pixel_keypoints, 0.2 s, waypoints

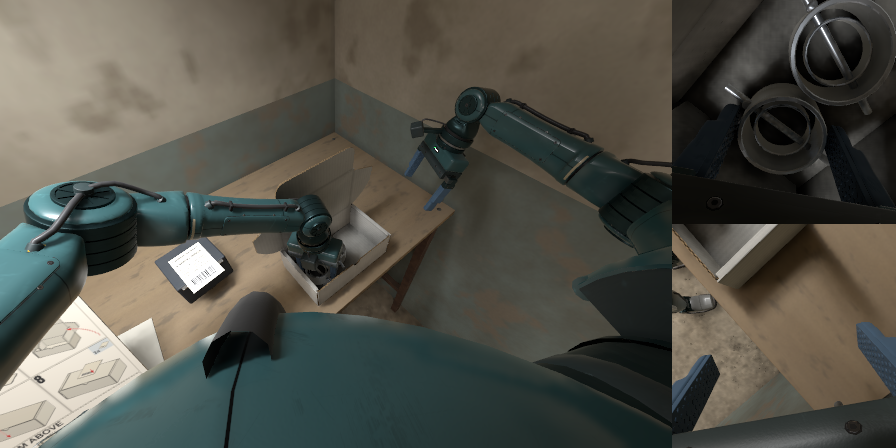R 202 -87 652, -30 65 70, -21 -76 61, 110. L -44 109 660, 1 59 80, 95 24 -18, 69. Base. Camera 613, 0 -63 -78

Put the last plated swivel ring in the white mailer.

R611382500 L477510444498561452463546453
